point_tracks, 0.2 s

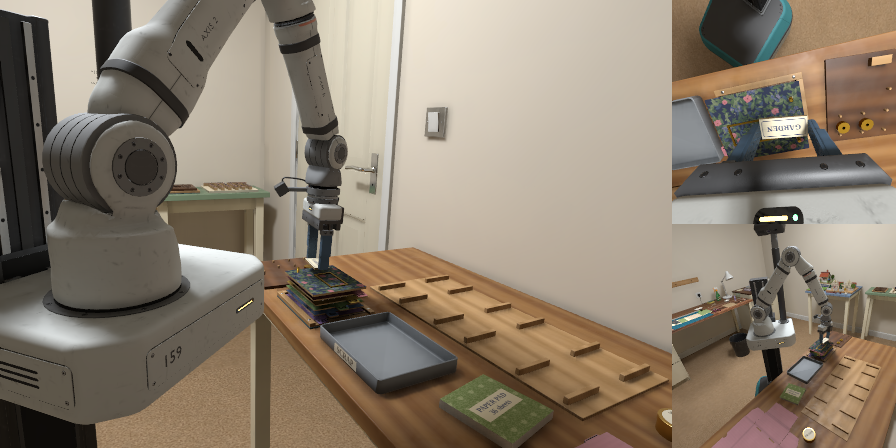R -39 72 914, -9 98 20, -36 -22 91, 67. Base. Camera 363, 4 -98 -22
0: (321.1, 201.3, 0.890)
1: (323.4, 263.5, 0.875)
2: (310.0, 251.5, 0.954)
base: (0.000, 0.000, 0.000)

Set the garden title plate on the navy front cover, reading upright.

0: (327.0, 202.6, 0.866)
1: (333.7, 265.9, 0.857)
2: (315.8, 254.4, 0.928)
